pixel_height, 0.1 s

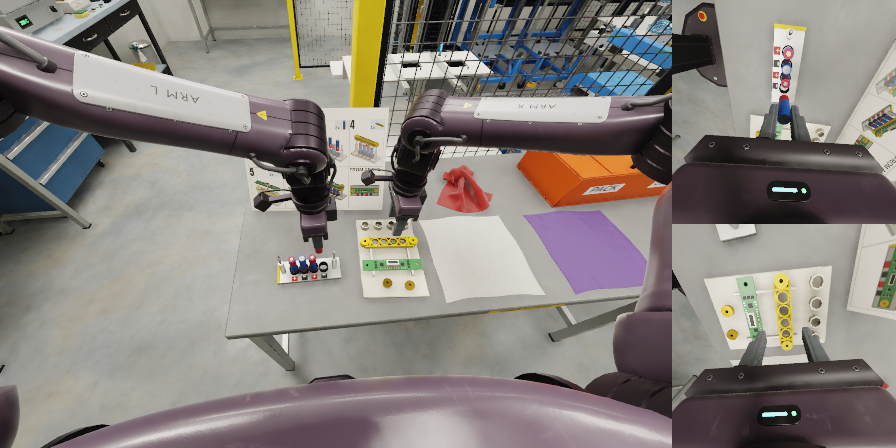R 150 504 387, -2 100 0, -2 0 100, 51. L -41 468 312, 3 100 0, -11 1 99, 17. Base. Head -6 53. Camera 624, 0 80 60, 100 0 0

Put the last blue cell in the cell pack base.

R393225102501500498500 L319242139500501503483 B500500500
